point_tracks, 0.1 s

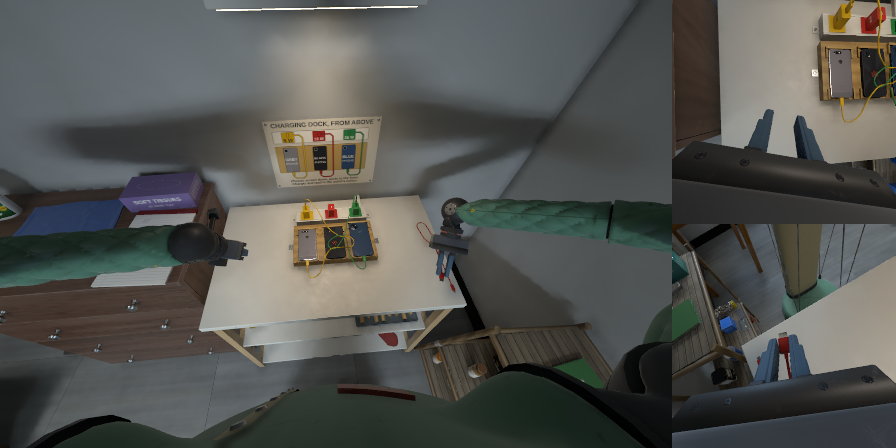R 355 161 811, -18 98 5, -97 -19 17, 15. L -292 83 726, 7 20 98, 99 12 -10, 30. Base. Head -6 50. Camera 1612, 0 -64 -77
0: (449.1, 236.2, 0.804)
1: (447.1, 272.6, 0.807)
2: (436.2, 270.2, 0.814)
10: (215.0, 246.3, 0.609)
11: (245.3, 251.8, 0.724)
12: (229.4, 249.7, 0.729)
base: (0.000, 0.000, 0.000)
head: (-0.105, 0.872)

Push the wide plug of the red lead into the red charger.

0: (455.6, 230.4, 0.775)
1: (443.0, 265.4, 0.793)
2: (436.8, 262.7, 0.800)
10: (215.0, 246.2, 0.609)
11: (245.3, 251.8, 0.724)
12: (229.4, 249.6, 0.729)
